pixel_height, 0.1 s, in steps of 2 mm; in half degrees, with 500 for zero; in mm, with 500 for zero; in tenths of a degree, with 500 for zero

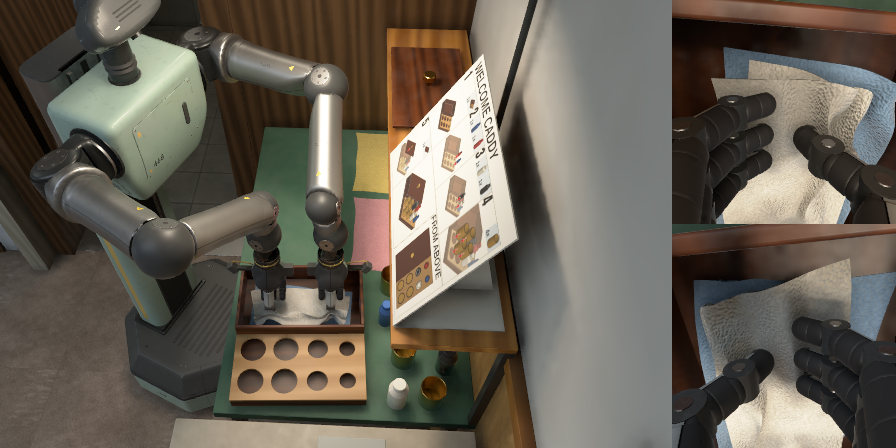R -158 1222 731, 0 99 -11, 1 11 99, 13, tips 0 -16 145, 23 15 146, 0 15 146, -23 15 146. L -15 1225 733, -1 99 -11, 0 -11 -99, 13, tips 0 16 145, 23 -15 147, 0 -15 146, -23 -15 147. Base. Camera 2065, 0 78 62, 100 0 0

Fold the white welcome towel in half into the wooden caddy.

R272299420500500500499t500500500i500500500m500500500r500500500 L330299419500500500499t500500500i500500499m500500500r500500499 B500500500
